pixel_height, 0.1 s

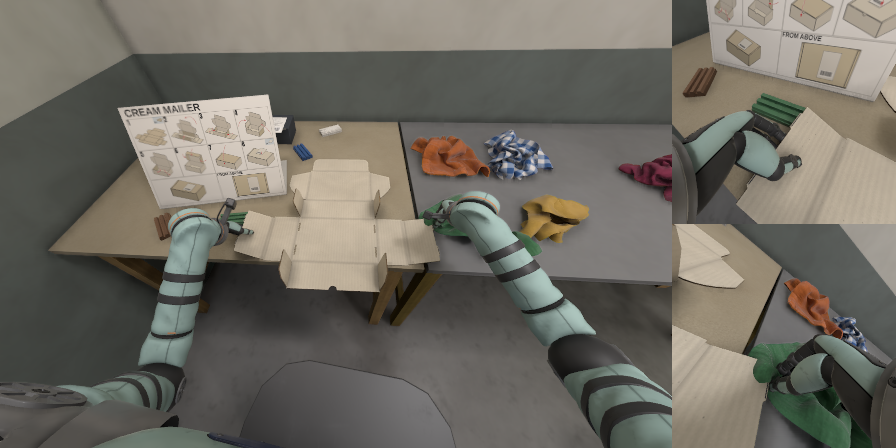R 282 533 404, -10 99 7, 38 -3 93, 1, tips 12 31 106, 18 44 106, 3 44 106. L -271 525 374, 54 79 29, 77 -33 -54, 2, tips 16 -28 104, 19 -47 104, 3 -37 101. Base. Head 10 44. Camera 552, -2 80 60, 100 3 0

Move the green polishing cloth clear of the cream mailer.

R439218032500500500499t501512496i498492497m500496499 L247231025500500502498t491478490i498512495m501502499 B500500500
